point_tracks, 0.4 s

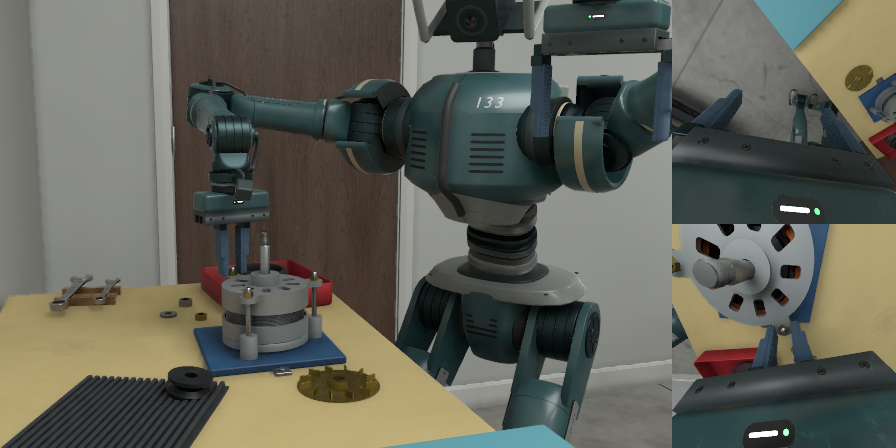R -166 68 1172, -1 99 16, -83 8 -55, 20. L 266 -98 743, -1 99 17, -78 -11 61, 110. Base. Camera 381, 1 -99 -17
0: (230.2, 190.7, 1.154)
1: (242.5, 263.9, 1.184)
2: (219.8, 266.7, 1.161)
10: (605.2, 3.5, 0.723)
11: (536.2, 124.4, 0.783)
12: (665.1, 128.0, 0.703)
base: (0.000, 0.000, 0.000)

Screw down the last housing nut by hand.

0: (230.3, 190.9, 1.154)
1: (242.3, 264.0, 1.184)
2: (220.1, 267.0, 1.161)
10: (605.3, 3.5, 0.723)
11: (536.3, 124.4, 0.783)
12: (665.2, 128.0, 0.703)
